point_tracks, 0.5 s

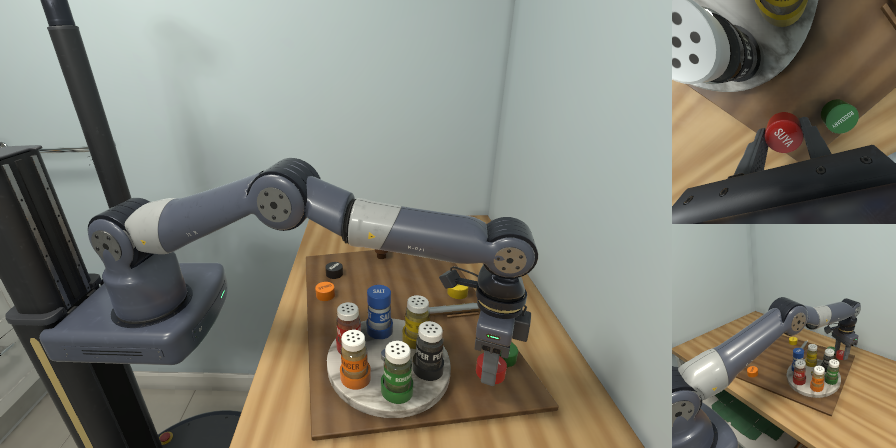R 257 235 627, 7 90 42, 46 -40 79, 44. Base. Camera 556, -6 -90 -43
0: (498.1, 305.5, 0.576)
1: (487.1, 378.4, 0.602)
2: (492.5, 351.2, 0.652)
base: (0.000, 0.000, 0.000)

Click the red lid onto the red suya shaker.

0: (474.6, 247.4, 0.549)
1: (464.9, 323.5, 0.580)
2: (470.9, 304.3, 0.620)
